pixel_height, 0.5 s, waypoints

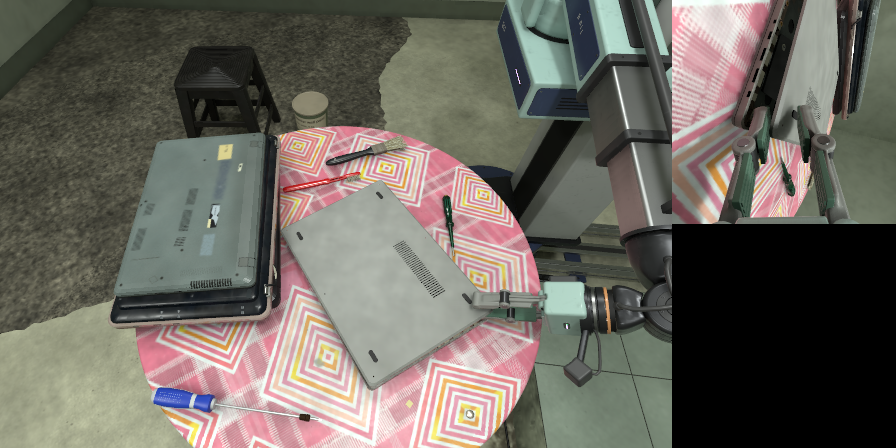R 221 574 228, -85 47 24, -45 -88 14, 24. Camera 620, -3 83 56, 100 3 0

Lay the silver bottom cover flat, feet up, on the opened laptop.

R502311039497500486500
